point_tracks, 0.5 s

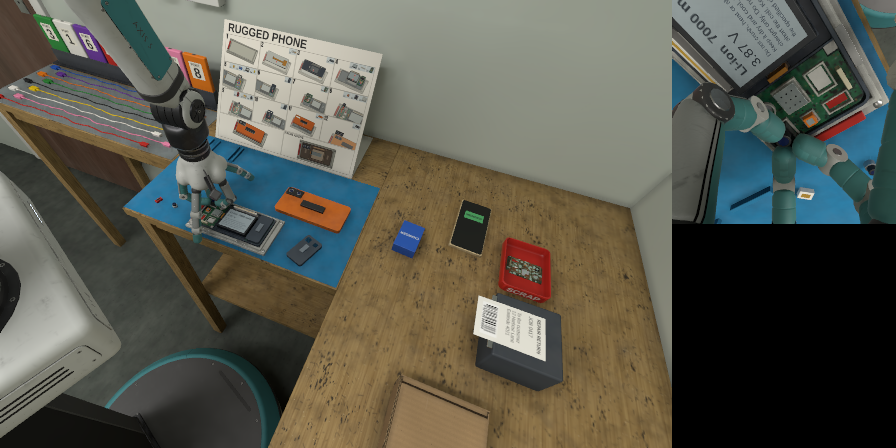R -286 -50 767, -4 62 79, -92 -33 21, 12, tips 0 -13 133, 103 -34 137, 8 12 133, -8 11 133, -104 -34 136. Base. Camera 604, 4 -62 -79
0: (198.9, 163.0, 0.672)
1: (219.1, 204.0, 0.763)
2: (207.8, 199.7, 0.770)
3: (0.000, -0.013, 0.133)
4: (0.103, -0.034, 0.137)
5: (0.008, 0.012, 0.133)
6: (-0.008, 0.011, 0.133)
7: (-0.104, -0.034, 0.136)
base: (0.000, 0.000, 0.000)

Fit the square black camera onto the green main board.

0: (198.9, 163.9, 0.673)
1: (219.3, 204.7, 0.764)
2: (207.9, 200.4, 0.771)
3: (0.000, -0.014, 0.133)
5: (0.008, 0.013, 0.133)
6: (-0.008, 0.012, 0.133)
7: (-0.104, -0.034, 0.137)
